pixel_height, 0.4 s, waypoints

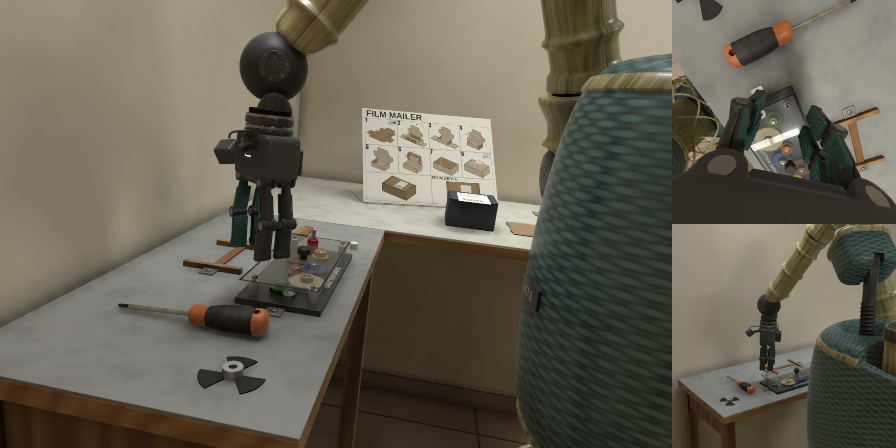R -88 203 660, -2 100 -2, -62 0 78, 54. Base. Camera 293, 2 25 97, 100 -9 0

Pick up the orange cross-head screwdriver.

R254238094493412503500 B500500500
